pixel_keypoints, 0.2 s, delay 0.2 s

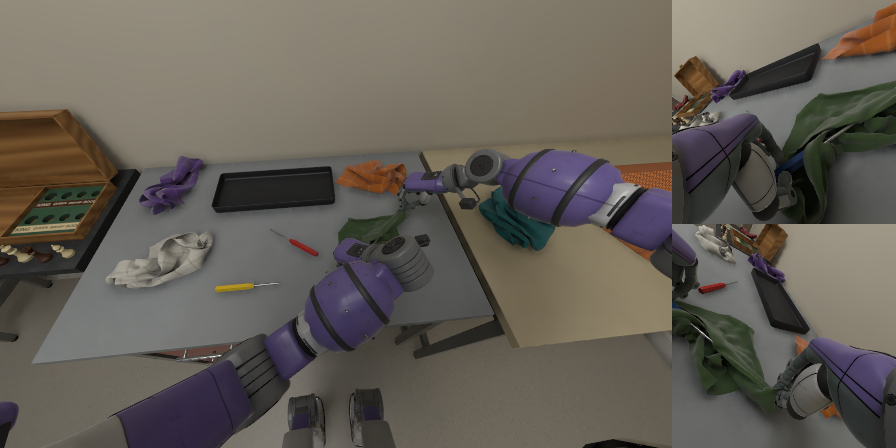R 205 -49 639, -6 54 84, -84 -49 25, 0, tips 17 46 121, 23 57 126, 6 51 123, -10 43 56. L 43 107 564, 0 57 82, 75 55 -38, 3, tips 18 -33 107, 18 -58 108, 7 -45 63, -10 -42 56. Base. Head -5 55. Camera 1342, 0 -58 -82

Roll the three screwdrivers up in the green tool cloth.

R587428500t501518491i497485494m499492496r500500500 L509536481510574486505568482t501492496i501508496m500500500r500500500
